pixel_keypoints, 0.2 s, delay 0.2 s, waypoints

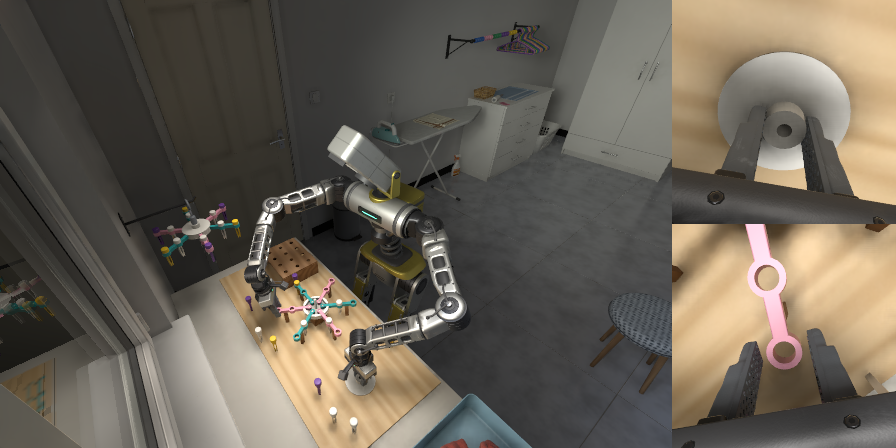R -229 338 1291, 29 76 58, 10 58 -81, 38. L 83 524 1115, 6 80 59, -58 -46 67, 30. Base. Camera 1113, -6 -80 -59

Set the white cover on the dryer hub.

R426594487439615488438633487 L522689491519712488526726494
